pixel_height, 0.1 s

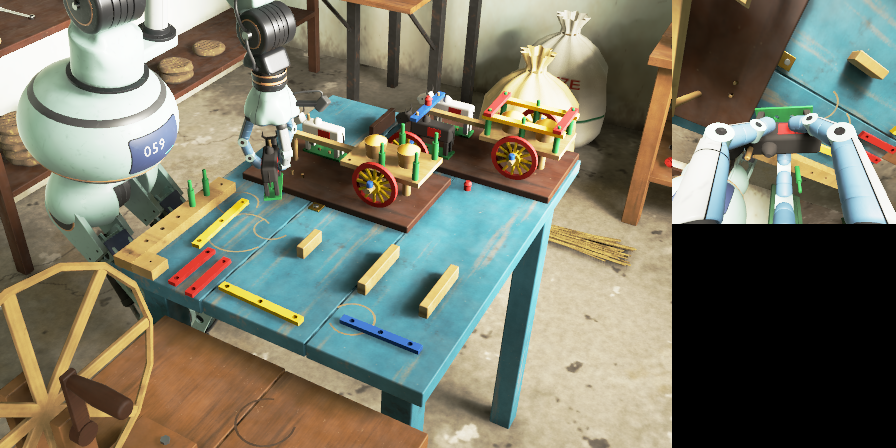R -116 750 1247, 1 100 -1, -53 -1 -85, 27, tips 0 -20 144, 16 5 144, -25 14 147. Base. Camera 849, 0 58 81, 100 1 0

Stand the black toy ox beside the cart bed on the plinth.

R280153100501470500485t500505498i491501497m516491493
